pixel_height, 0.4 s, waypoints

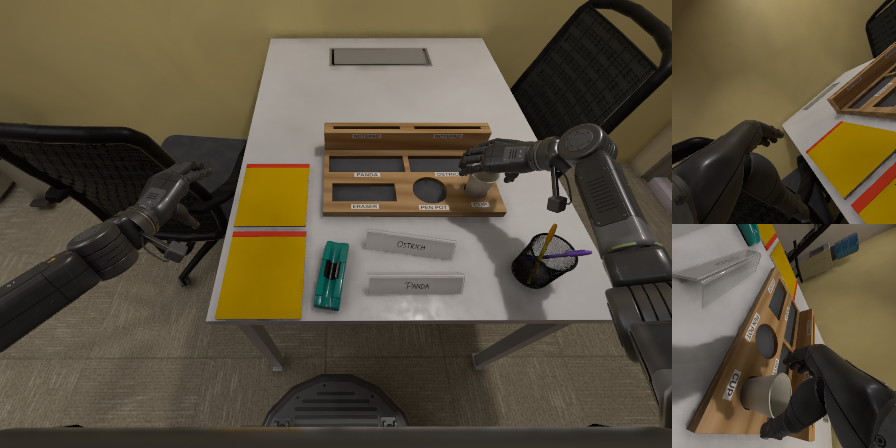R 363 561 530, 11 88 47, -96 -2 26, 90, tips 15 -6 124, 21 100 125, 4 99 126, -13 100 122, -28 98 106. L -291 523 427, 15 82 56, -21 58 -79, 96, tips 15 12 123, 21 -106 124, 4 -106 125, -13 -107 122, -28 -104 102. Base. Head 0 54. Camera 656, 0 82 57, 100 0 0

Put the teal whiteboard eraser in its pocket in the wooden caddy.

R482172137500500499501t500499500i500500500m500500500r500499500l500501500 L199197134500500500500 B500501500 E499500
